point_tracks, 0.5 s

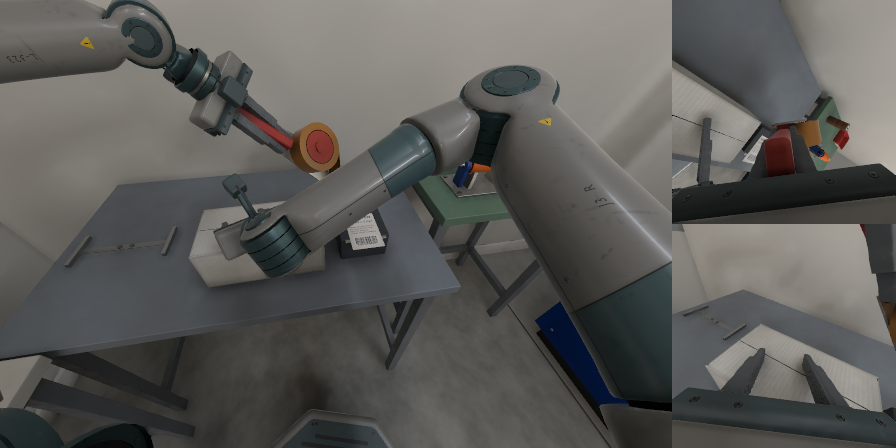R -203 -7 539, -49 -12 87, 82 -40 41, 69. L -120 -179 528, 54 30 78, 30 -94 15, 22. Base. Camera 503, 0 -71 -70
0: (254.6, 227.1, 0.435)
1: (223.6, 227.8, 0.520)
2: (262.8, 212.2, 0.557)
10: (231.6, 102.8, 0.433)
11: (283.1, 132.4, 0.531)
12: (276.7, 149.5, 0.524)
base: (0.000, 0.000, 0.000)

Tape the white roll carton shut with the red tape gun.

0: (255.0, 228.1, 0.437)
1: (224.3, 229.2, 0.523)
2: (263.3, 213.5, 0.559)
10: (324.0, 60.1, 0.354)
11: (339.8, 124.1, 0.460)
12: (330.3, 128.6, 0.458)
